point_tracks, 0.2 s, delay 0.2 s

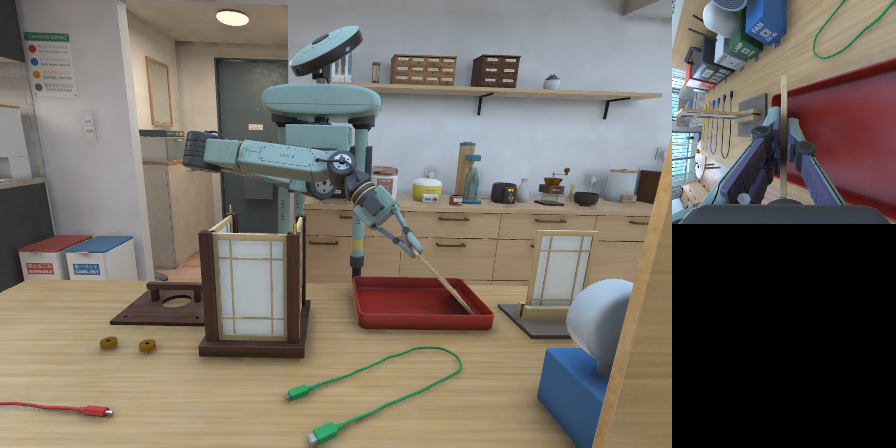R 163 51 724, 61 73 -32, -72 67 15, 5. Base. Camera 1159, 3 -97 -24
0: (375.6, 207.0, 0.763)
1: (416.5, 243.3, 0.722)
2: (407.6, 251.1, 0.726)
base: (0.000, 0.000, 0.000)

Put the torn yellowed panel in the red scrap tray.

0: (375.3, 209.8, 0.766)
1: (418.4, 244.2, 0.724)
2: (404.8, 255.9, 0.730)
